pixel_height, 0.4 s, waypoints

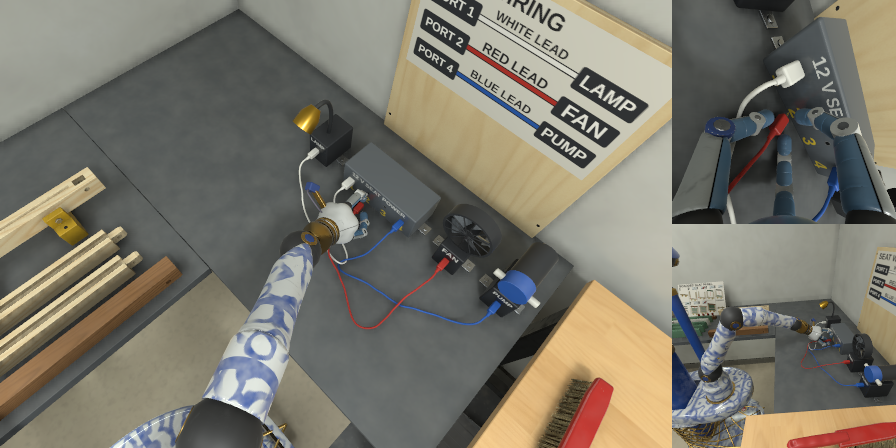R 83 805 442, 47 57 67, 88 -40 -27, 29, tips 0 -22 146, 20 11 147, -19 12 146. Base. Camera 826, 4 90 44, 100 -4 0

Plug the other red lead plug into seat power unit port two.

R356207018499499500490t500504500i495497500m504497500 B500500500
